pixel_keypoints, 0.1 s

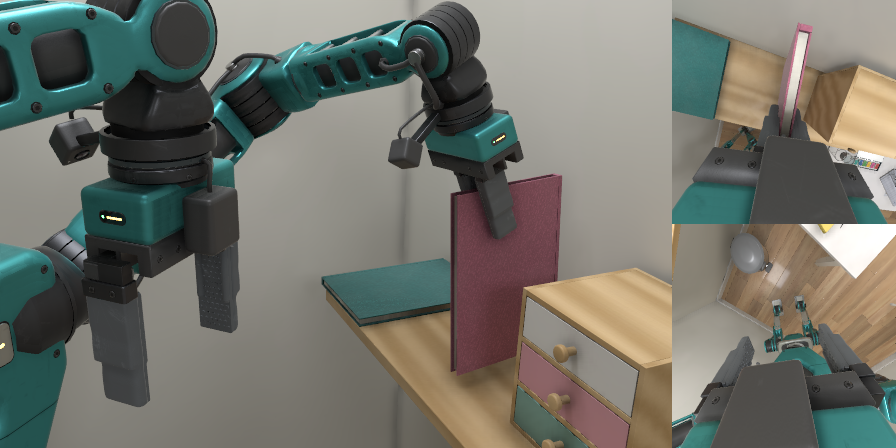R -109 83 480, 0 94 34, -40 31 -86, 94. L 174 -3 767, 35 84 42, 47 23 -85, 17. Camera 1522, 0 -94 -33

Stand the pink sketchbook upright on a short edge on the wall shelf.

R327427500 L632354494666504507656496488
